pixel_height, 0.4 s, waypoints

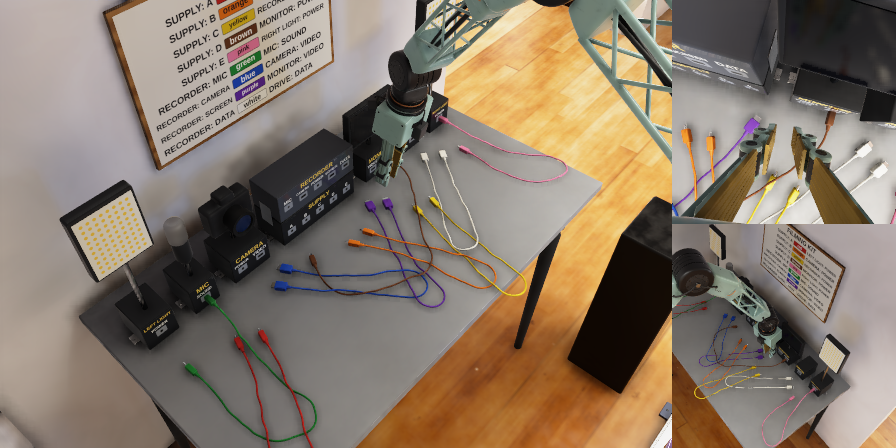R 80 1091 1167, -15 98 11, 59 0 81, 28. Base. Camera 1168, -3 74 67, 100 4 0

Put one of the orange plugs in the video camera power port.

R365215071498470499500 B500500500
